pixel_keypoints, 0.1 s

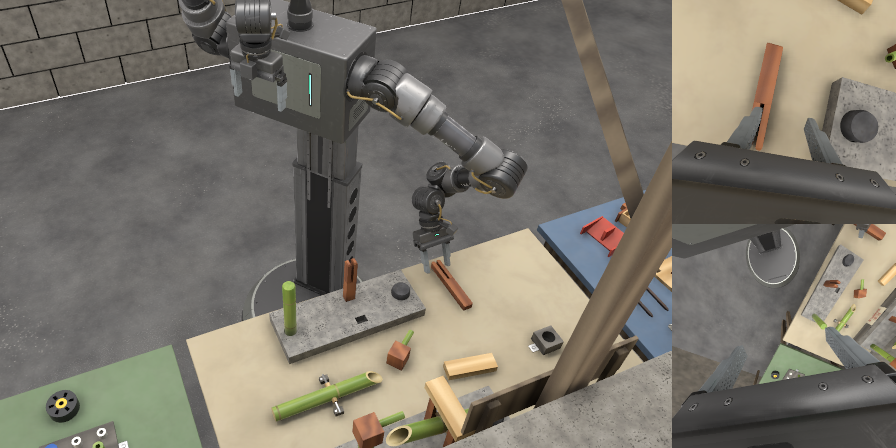R -179 -297 1514, -2 69 73, 88 36 -31, 110. L 303 124 1928, 18 93 33, -90 29 -32, 60. Base. Camera 1551, 3 -69 -72

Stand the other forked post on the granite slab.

R420243500400298500447323500 L593502509589564505611552505 B500500500
